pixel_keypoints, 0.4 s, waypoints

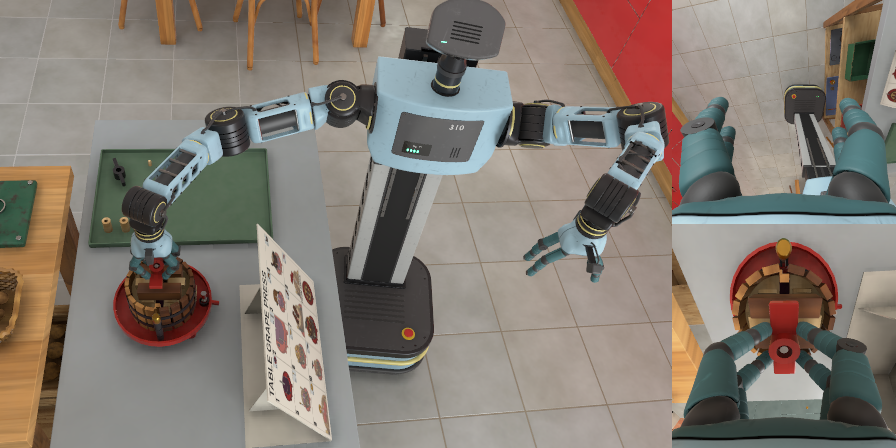R -403 98 1457, -11 60 79, 99 0 14, 22, tips 18 -19 130, 19 20 131, -19 20 131, -19 -19 131. L 458 86 1314, -11 60 79, -99 -10 -6, 112, tips 19 66 131, 19 -66 131, -19 -66 131, -19 66 131. Base. Camera 1453, 11 -60 -79

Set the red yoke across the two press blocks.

R317528517316574516329573515t500511496i500481492m500481492r500520492 L748510500692557500755566500 B500500500
